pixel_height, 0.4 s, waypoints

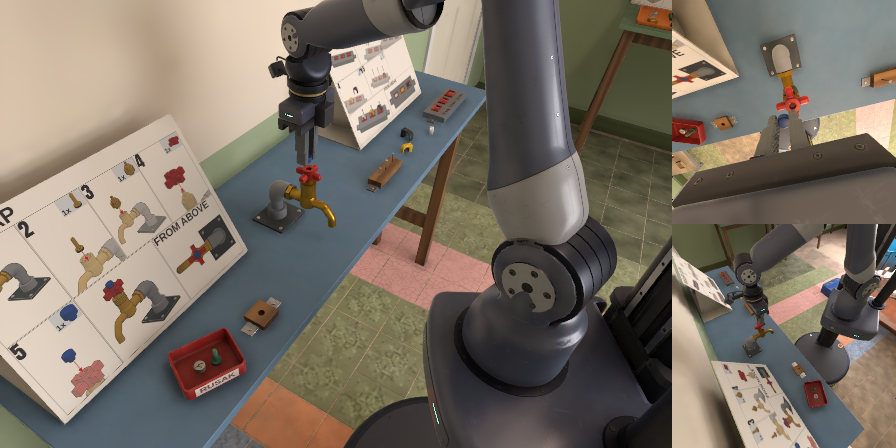R -27 486 738, 0 100 -1, 50 1 87, 16. Camera 686, 4 66 75, 100 -6 0

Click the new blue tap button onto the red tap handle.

R308157185501500500484
